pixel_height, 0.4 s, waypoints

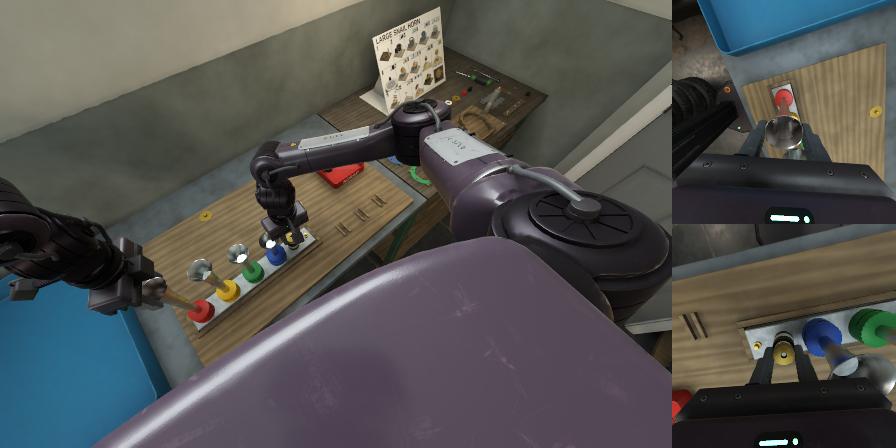R -129 659 333, -1 100 0, -82 0 -58, 29. L -352 493 132, -1 100 0, -34 0 94, 49. Camera 751, 0 87 50, 100 0 0

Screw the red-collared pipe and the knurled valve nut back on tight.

R291236093496539501515 L153290258500533500491
